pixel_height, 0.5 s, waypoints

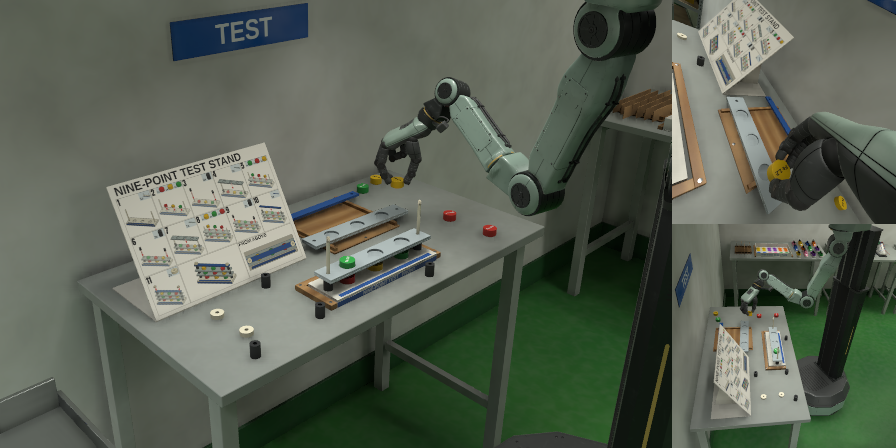R 164 723 1814, -1 100 1, -98 -1 22, 28, tips 20 32 148, 30 79 150, 8 79 149, -14 51 67. Base. Camera 863, 0 43 90, 100 0 0

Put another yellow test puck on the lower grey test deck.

R402188182499501499485t501513496i499493498m500493498r500500500 B500500500
